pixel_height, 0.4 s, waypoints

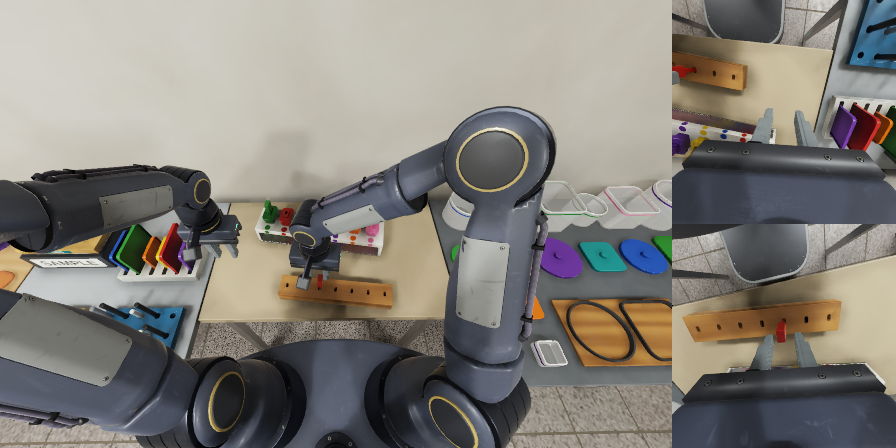R -46 620 288, 0 100 0, -99 0 10, 30. L -264 552 313, -1 100 0, -100 -1 -1, 30. Base. Camera 748, 0 81 58, 100 0 0

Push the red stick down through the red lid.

R318277105500499500500 L225251196 B500500500
